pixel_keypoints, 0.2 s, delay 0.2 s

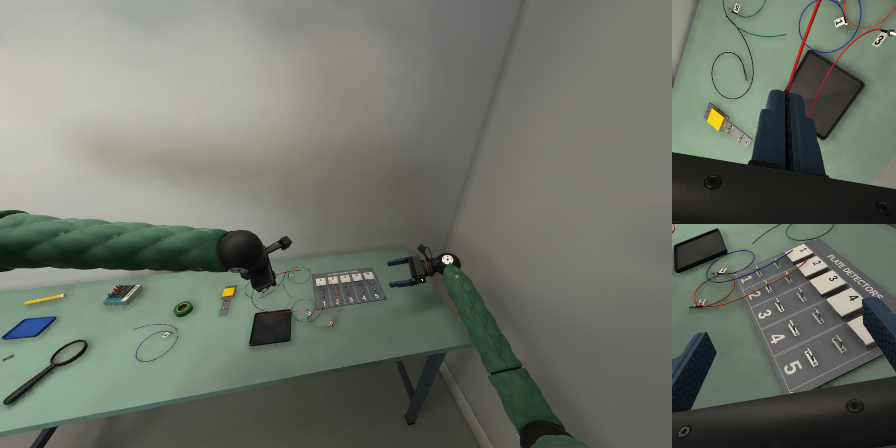R 222 197 894, -93 22 29, 14 -51 85, 110. L -188 150 649, 4 45 89, 38 82 -43, 2. Base. Camera 758, 0 -86 -52

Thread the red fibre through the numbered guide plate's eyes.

R585565500555590500553556500 L441571504460575521455561517 B500500500
